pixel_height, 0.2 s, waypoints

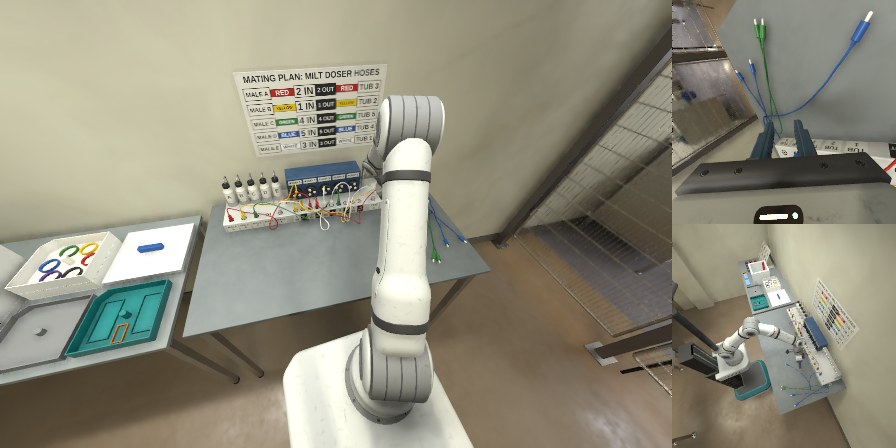R 260 586 667, 57 82 7, -82 56 11, 28. Base. Head -17 47. Camera 747, 0 73 68, 100 0 0

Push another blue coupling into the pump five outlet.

R396206147471515513500 B500500500 E500499
